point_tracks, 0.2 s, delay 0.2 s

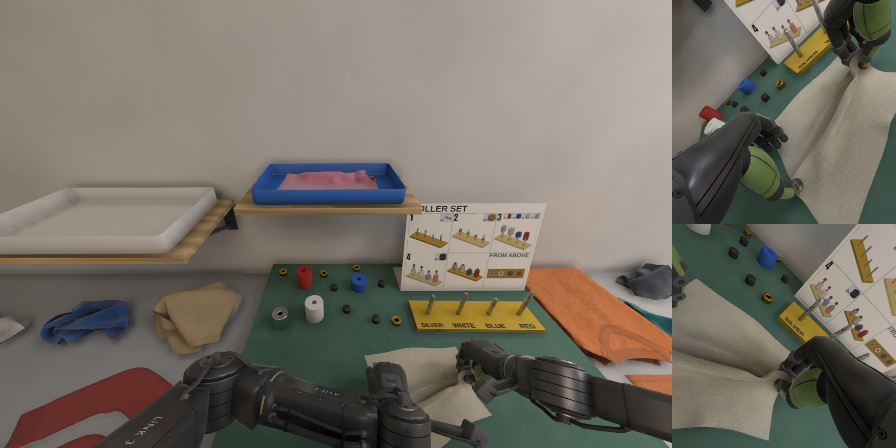R 301 350 534, -1 85 53, -14 -53 84, 0, tips 17 44 122, 21 58 126, 4 53 124, -13 49 122, -28 51 109. L 113 372 489, 0 83 56, -12 56 -82, 55, tips 15 -10 125, 21 -83 126, 4 -79 125, -12 -79 122, -28 -81 109. Base. Head 0 32. Camera 612, 0 -85 -52
0: (484.7, 346.2, 0.470)
1: (469.1, 380.5, 0.526)
2: (463.7, 371.2, 0.543)
3: (0.017, 0.044, 0.122)
4: (0.021, 0.058, 0.126)
5: (0.004, 0.053, 0.124)
6: (-0.013, 0.049, 0.122)
7: (-0.028, 0.051, 0.109)
10: (397.3, 373.9, 0.422)
11: (390.1, 423.1, 0.458)
12: (387.7, 380.4, 0.520)
13: (0.015, -0.010, 0.125)
14: (0.021, -0.083, 0.126)
15: (0.004, -0.079, 0.125)
16: (-0.012, -0.079, 0.122)
17: (-0.028, -0.081, 0.109)
base: (0.000, 0.000, 0.000)
head: (0.003, 0.550)

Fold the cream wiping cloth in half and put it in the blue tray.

0: (484.8, 346.2, 0.470)
1: (469.1, 380.5, 0.526)
2: (463.7, 371.1, 0.543)
3: (0.021, 0.080, 0.099)
4: (0.020, 0.032, 0.113)
5: (0.005, 0.042, 0.118)
7: (-0.027, 0.051, 0.109)
10: (397.0, 372.5, 0.424)
11: (389.6, 418.1, 0.465)
12: (387.7, 381.9, 0.518)
13: (0.015, -0.020, 0.124)
14: (0.021, -0.077, 0.125)
15: (0.004, -0.076, 0.125)
16: (-0.012, -0.078, 0.122)
17: (-0.028, -0.080, 0.109)
head: (0.006, 0.551)
